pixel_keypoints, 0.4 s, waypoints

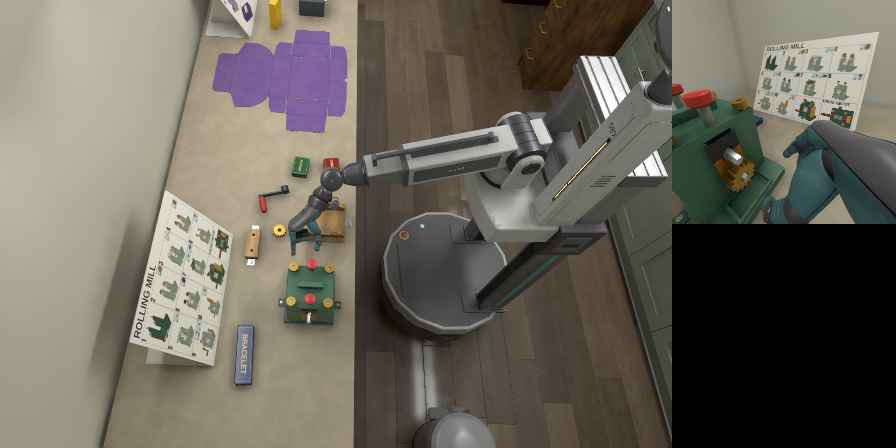R -95 77 1398, 11 93 36, -97 18 -16, 34, tips 15 12 122, 15 84 123, 6 36 86, -9 31 78, -18 32 69. Base. Camera 1370, 6 -47 -88

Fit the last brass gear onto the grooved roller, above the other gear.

R454480481467518512454527510t500500500i500500500m500500500r500500500l500500502
